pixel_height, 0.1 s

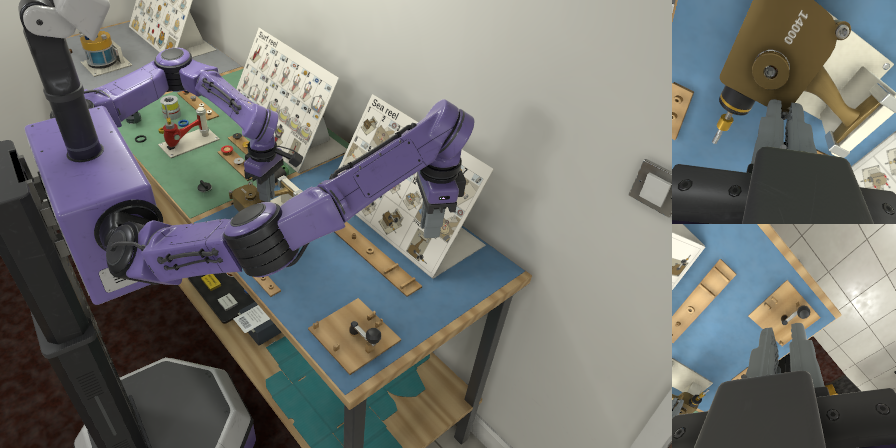R 174 712 783, 0 100 0, 10 0 -99, 15. L -173 929 1141, 0 100 0, 52 0 86, 8. Base. Camera 1043, 0 67 74, 100 0 0

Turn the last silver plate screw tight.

R430226331 L266194114500500500515 B500500500
